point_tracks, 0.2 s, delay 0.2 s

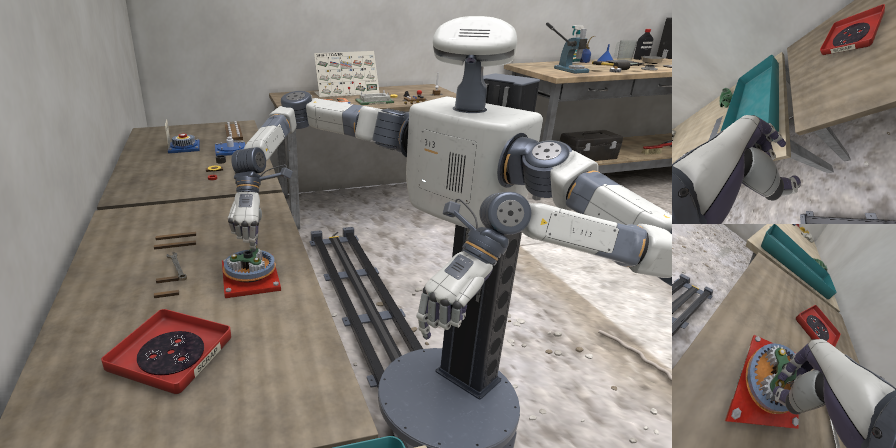R -217 55 1329, 1 90 43, -3 43 -90, 2, tips 14 34 124, 16 58 125, 7 45 63, -10 43 56, -22 42 51. L 183 177 878, 1 90 44, 84 -24 48, 32, tips 15 -14 124, 15 -79 126, 6 -43 74, -9 -40 66, -21 -39 60. Base. Camera 705, -1 -90 -44
0: (248.9, 201.9, 1.277)
1: (253.5, 241.8, 1.339)
2: (252.0, 245.8, 1.319)
3: (0.014, 0.034, 0.124)
4: (0.016, 0.058, 0.125)
5: (0.007, 0.045, 0.063)
6: (-0.010, 0.043, 0.056)
7: (-0.022, 0.042, 0.051)
10: (446.4, 264.9, 0.826)
11: (451.1, 319.3, 0.891)
12: (429.0, 329.4, 0.866)
13: (0.015, -0.014, 0.124)
14: (0.015, -0.079, 0.126)
15: (0.006, -0.043, 0.074)
16: (-0.009, -0.040, 0.066)
17: (-0.021, -0.039, 0.060)
base: (0.000, 0.000, 0.000)

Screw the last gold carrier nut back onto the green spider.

0: (248.8, 200.9, 1.275)
1: (253.3, 240.9, 1.337)
2: (251.9, 244.6, 1.318)
3: (0.015, 0.033, 0.124)
4: (0.016, 0.059, 0.125)
6: (-0.010, 0.044, 0.055)
7: (-0.021, 0.042, 0.051)
10: (446.4, 264.8, 0.826)
11: (451.2, 319.3, 0.891)
12: (429.0, 329.3, 0.866)
13: (0.015, -0.014, 0.125)
16: (-0.010, -0.040, 0.066)
